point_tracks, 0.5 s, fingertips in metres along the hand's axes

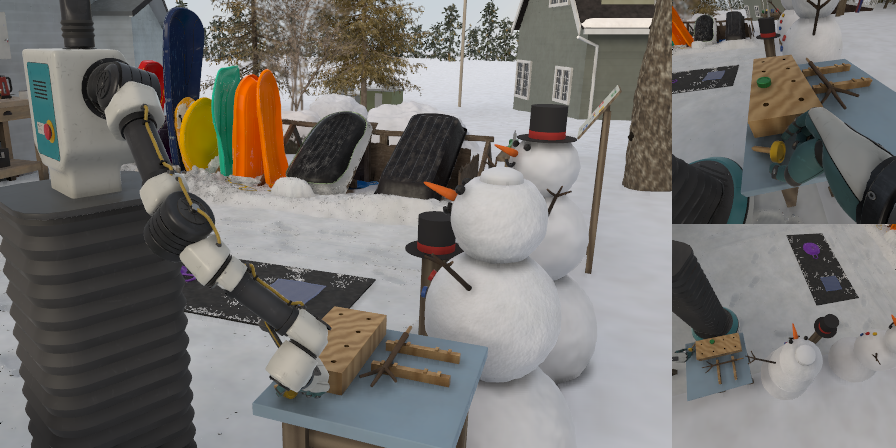R -92 341 1311, -42 61 67, 75 -19 64, 26, tips 15 18 124, 15 75 126, 7 44 74, -10 40 66, -21 39 59. Base. Camera 1451, 0 -96 -28
0: (314.0, 358.9, 1.230)
1: (282.4, 389.3, 1.296)
2: (299.9, 381.5, 1.326)
3 thumb: (0.015, 0.018, 0.124)
4 index: (0.015, 0.075, 0.126)
5 middle: (0.007, 0.044, 0.074)
6 ring: (-0.010, 0.040, 0.066)
7 little: (-0.021, 0.039, 0.059)
base: (0.000, 0.000, 0.000)

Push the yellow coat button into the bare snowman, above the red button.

0: (312.9, 362.5, 1.235)
1: (285.8, 390.9, 1.308)
2: (295.0, 386.7, 1.323)
3 thumb: (0.015, 0.024, 0.123)
4 index: (0.015, 0.066, 0.125)
6 ring: (-0.010, 0.040, 0.065)
